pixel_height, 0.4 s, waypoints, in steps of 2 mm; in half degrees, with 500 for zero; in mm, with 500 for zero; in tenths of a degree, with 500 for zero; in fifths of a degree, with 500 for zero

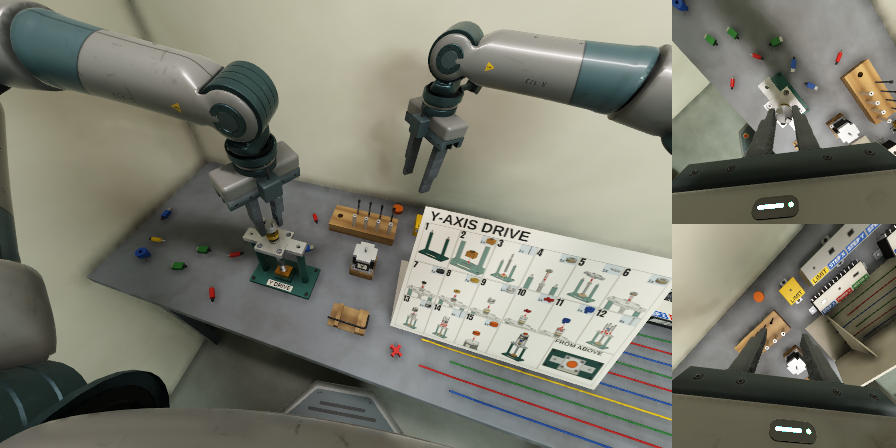R 193 391 469, 0 100 0, 36 0 -93, 61. L -136 392 327, -9 99 10, 75 0 66, 29. Base. Head 9 50. Camera 1397, 0 77 64, 100 0 0

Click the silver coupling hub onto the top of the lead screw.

R415177503 L269224500500500500471 B500500500 E500499
